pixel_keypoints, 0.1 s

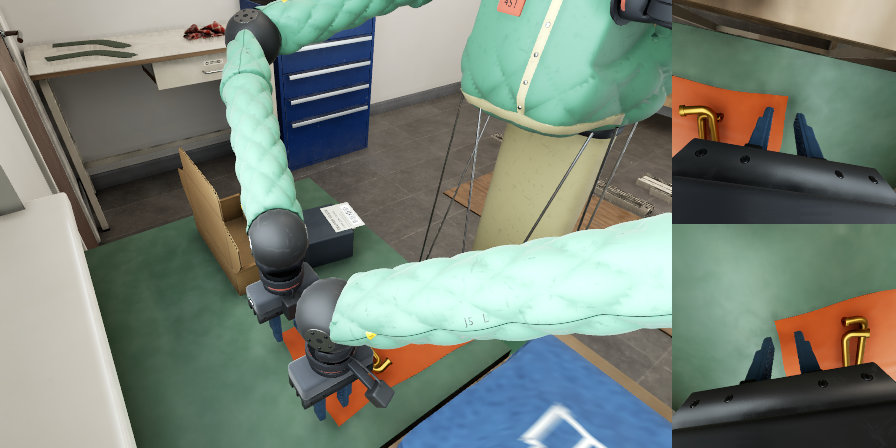R -85 187 719, 0 79 61, 85 -32 42, 30. L -7 274 616, -1 79 61, -85 32 -42, 30. Base. Camera 1374, 1 -79 -61

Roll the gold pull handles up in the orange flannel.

R442585506435665505460647505 L495697500 B500500500
